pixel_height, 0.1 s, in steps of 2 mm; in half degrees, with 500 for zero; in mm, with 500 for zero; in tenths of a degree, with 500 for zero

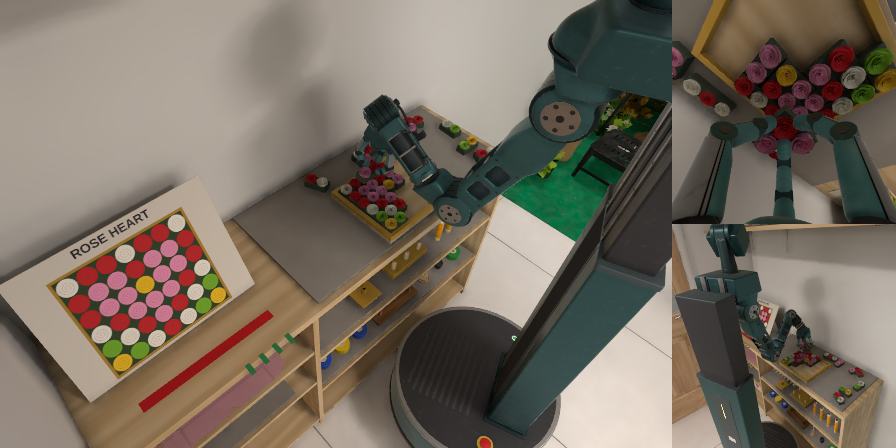R 105 842 941, -13 98 12, -51 4 -86, 25, tips 0 -19 152, 19 11 152, -18 11 152. Base. Camera 1731, 0 76 65, 100 0 0

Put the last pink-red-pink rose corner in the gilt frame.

R395163439494500491485t500516493i479488489m519489490 B500500500
